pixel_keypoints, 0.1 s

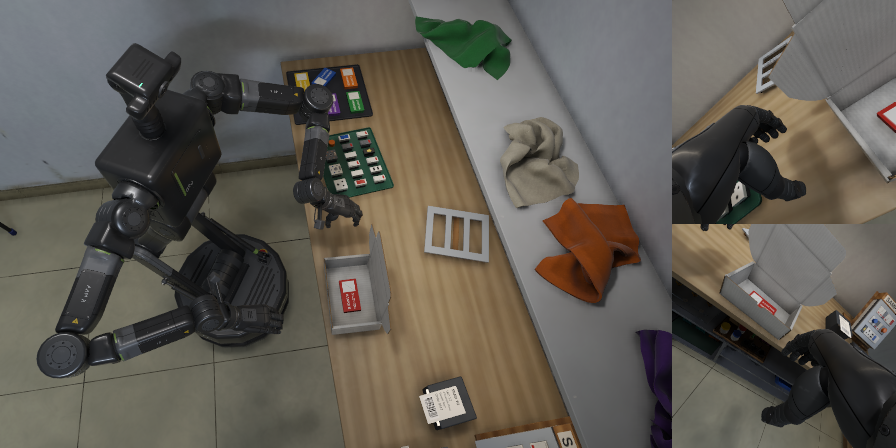R -215 278 1275, 0 46 89, 98 -16 8, 79, tips 15 0 124, 21 94 126, 4 94 125, -13 94 122, -28 95 107. L 20 -1 1475, -3 48 88, -99 10 -9, 74, tips 15 -2 125, 21 -91 126, 4 -91 125, -13 -91 121, -27 -91 108. Base. Camera 2234, 3 -47 -88

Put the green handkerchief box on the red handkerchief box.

R417625500t500500500i500500500r500500500l500500500 L506442523489474521519469522t500500500i500499500m500499500r500499500l500497499 B500500500
